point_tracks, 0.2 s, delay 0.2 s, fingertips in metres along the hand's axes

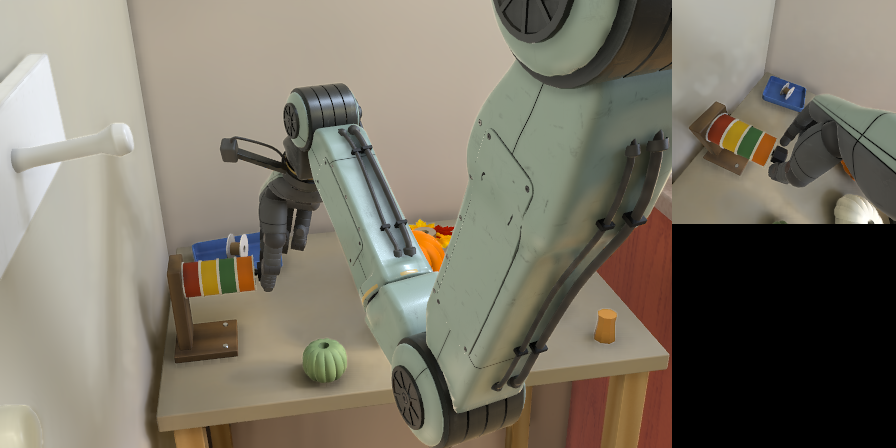R -92 61 1048, -19 95 25, -12 -27 96, 21, tips 19 26 150, 20 80 150, 8 52 90, -14 48 80. Camera 613, -5 -90 -44
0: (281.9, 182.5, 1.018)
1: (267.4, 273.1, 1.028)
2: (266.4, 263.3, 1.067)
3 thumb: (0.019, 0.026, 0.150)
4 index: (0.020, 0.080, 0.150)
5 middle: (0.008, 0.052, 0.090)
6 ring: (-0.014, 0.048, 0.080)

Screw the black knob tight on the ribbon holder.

0: (281.7, 172.1, 1.005)
1: (266.8, 262.6, 1.020)
2: (266.1, 255.6, 1.049)
3 thumb: (0.020, 0.038, 0.148)
6 ring: (-0.014, 0.048, 0.079)
